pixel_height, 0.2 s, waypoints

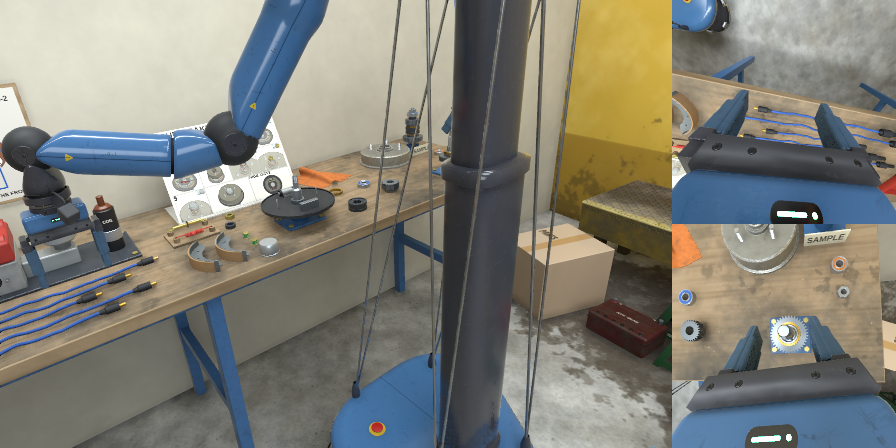R 376 399 1569, -38 82 43, 74 -1 67, 66. L -508 388 709, 0 100 0, -79 0 -61, 94. Base. Camera 569, -3 43 90, 100 8 0

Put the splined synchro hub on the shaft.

R449115209500498500510 L074268181 B500500501
